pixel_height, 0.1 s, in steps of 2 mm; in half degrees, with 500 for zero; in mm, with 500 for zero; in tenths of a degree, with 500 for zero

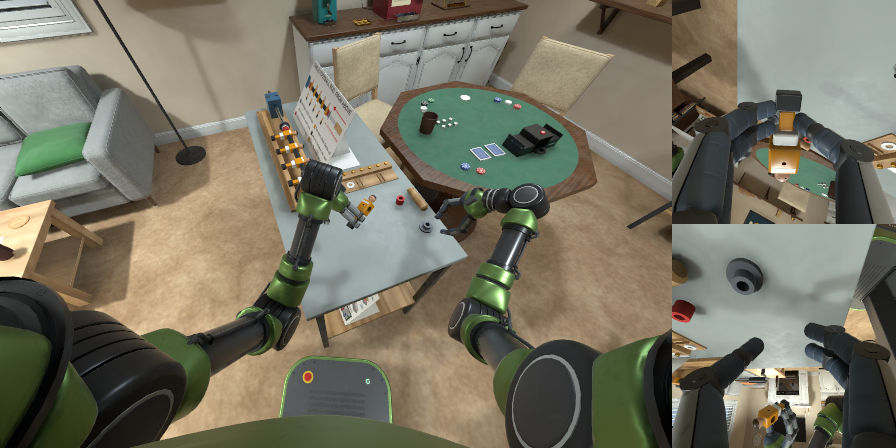R 352 652 457, -57 82 -4, 20 8 -98, 41, tips 0 -29 146, 12 29 147, -12 29 147. L 53 585 426, 55 84 -1, -54 36 76, 15, tips 0 17 145, 12 -15 146, -12 -15 146. Base. Camera 1543, 0 82 57, 100 0 0

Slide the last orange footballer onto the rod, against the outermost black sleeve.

R442222445500500500499t500500500i500500500m500500500 L353218479500500500485t500485494i500512496m500512496 B513457562
